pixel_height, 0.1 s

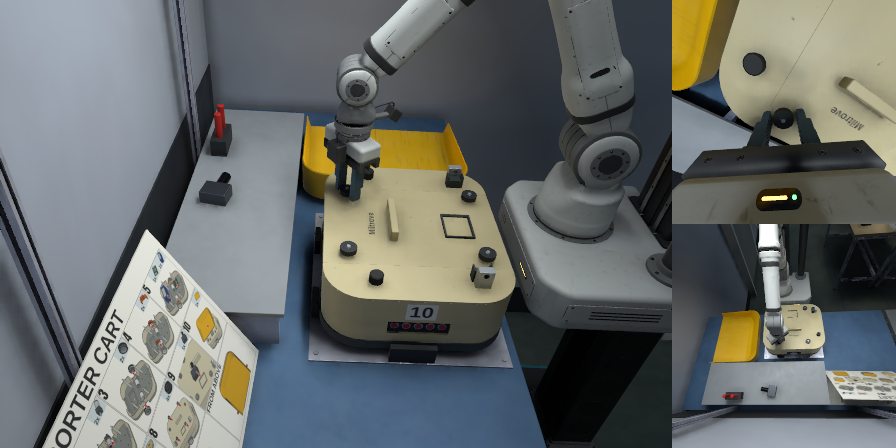R 57 612 865, 0 100 0, 59 0 -81, 35. Base. Camera 769, 4 63 78, 100 -6 0

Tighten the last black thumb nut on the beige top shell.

R347187157500467499485 B500500500
